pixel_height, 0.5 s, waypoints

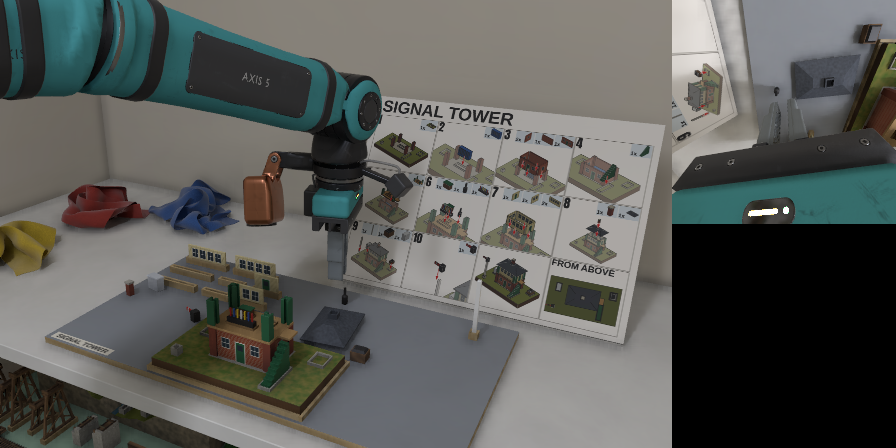R 9 382 815, 0 100 -1, -21 -1 -98, 12. Camera 450, 1 36 93, 100 -2 0

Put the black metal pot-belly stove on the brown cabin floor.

R340272056501498500500
